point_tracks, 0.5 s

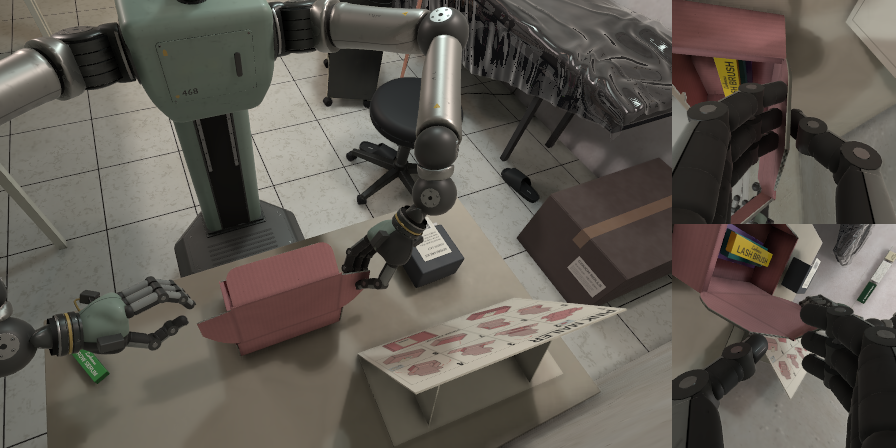R -267 147 694, 74 -6 67, 18 -94 -29, 26, tips 0 -22 145, 23 21 147, 0 21 146, -23 21 146. L 47 113 824, -54 71 46, 47 70 -54, 0, tips 0 8 144, 23 -6 146, 0 -7 146, -23 -9 145. Base. Camera 898, 7 -58 -81
0: (98.1, 325.9, 0.614)
1: (177.0, 321.2, 0.701)
2: (178.8, 297.5, 0.688)
3: (0.000, -0.022, 0.145)
4: (0.023, 0.021, 0.147)
5: (0.000, 0.021, 0.146)
6: (-0.023, 0.021, 0.146)
10: (394.3, 237.6, 0.769)
11: (360.8, 282.8, 0.818)
12: (355.9, 275.1, 0.829)
13: (0.000, 0.008, 0.144)
14: (0.023, -0.006, 0.146)
15: (0.000, -0.007, 0.146)
16: (-0.023, -0.009, 0.145)
base: (0.000, 0.000, 0.000)

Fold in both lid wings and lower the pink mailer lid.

0: (99.9, 316.5, 0.601)
1: (174.9, 324.4, 0.691)
2: (177.7, 297.1, 0.694)
4: (0.023, 0.022, 0.147)
6: (-0.023, 0.022, 0.147)
10: (394.3, 237.3, 0.769)
11: (360.9, 282.7, 0.818)
12: (355.8, 274.9, 0.829)
13: (0.000, -0.012, 0.133)
14: (0.023, 0.005, 0.141)
15: (0.000, 0.006, 0.140)
16: (-0.023, 0.001, 0.141)
